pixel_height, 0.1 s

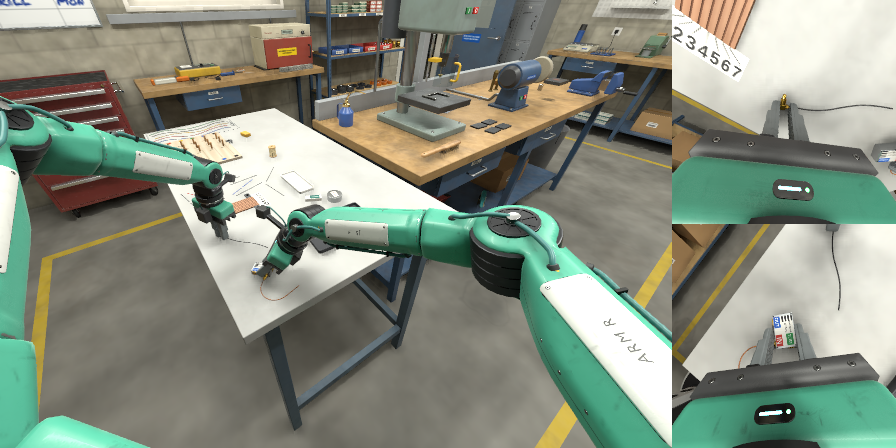R -184 539 489, -61 79 12, 18 -1 98, 31. L -341 549 627, -4 100 3, 87 5 -49, 13. Camera 563, 0 63 78, 100 0 0

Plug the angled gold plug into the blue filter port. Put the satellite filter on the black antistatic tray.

R263265023500500500469 L221234010500500500487
